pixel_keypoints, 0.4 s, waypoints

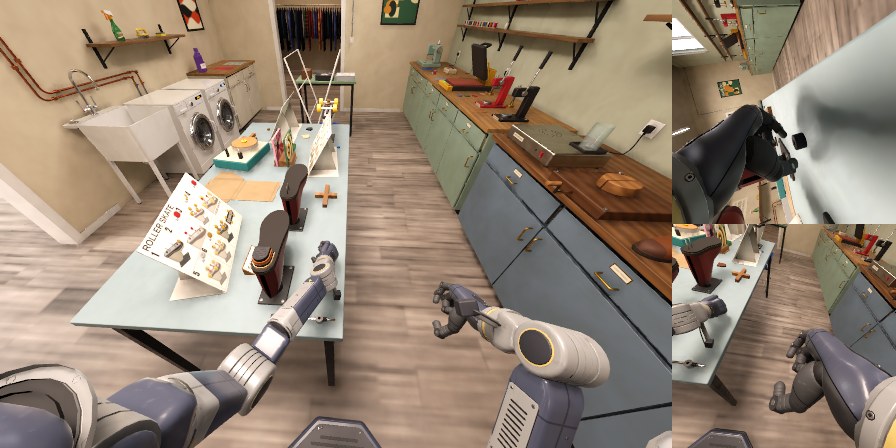R 222 204 512, -39 59 71, 29 -65 70, 26, tips 17 18 107, 16 75 107, 6 44 74, -10 41 66, -21 39 59. L -67 123 893, -57 3 82, -71 48 -52, 23, tips 15 -21 124, 16 -73 125, 6 -44 74, -10 -41 66, -21 -39 60. Base. Camera 737, 0 -73 -69

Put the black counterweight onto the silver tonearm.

R639603500596648495595616505t500499500i500501500m500500500r500500500l500500500 L500553522479553520487544519i500500500m500500500r500500500l500500500 B500500500
